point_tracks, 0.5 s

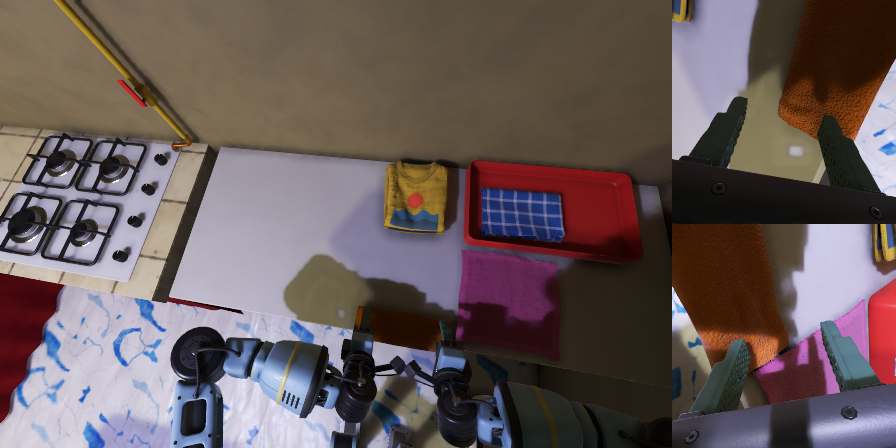R 261 278 758, 18 -38 91, 4 -92 -40, 60. L 76 256 788, 18 -38 91, -4 92 39, 60. Base. Camera 898, -11 -35 -93
0: (448.6, 376.7, 0.649)
1: (438.1, 348.2, 0.773)
2: (443.9, 323.2, 0.742)
10: (359.4, 359.7, 0.679)
11: (363.3, 335.3, 0.804)
12: (365.8, 310.6, 0.773)
base: (0.000, 0.000, 0.000)

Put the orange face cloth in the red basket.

0: (449.3, 409.6, 0.662)
1: (440.4, 365.2, 0.779)
2: (447.4, 348.2, 0.730)
10: (352.2, 389.7, 0.696)
11: (358.7, 350.4, 0.814)
12: (360.0, 333.0, 0.765)
